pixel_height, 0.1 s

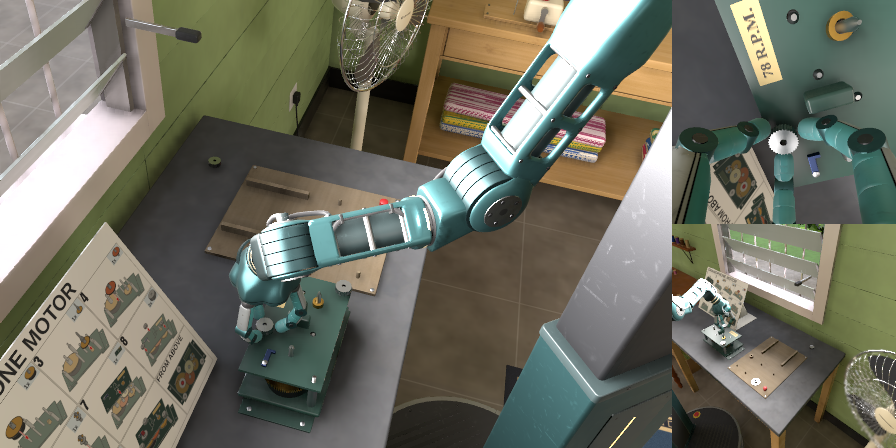R -37 797 590, 1 100 0, 48 -1 -88, 29, tips 0 -23 152, 20 12 152, -19 11 152. Base. Camera 892, 6 70 71, 100 -9 0

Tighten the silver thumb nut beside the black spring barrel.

R264322094501491502491t500505500i497498500m504498500 B500500500
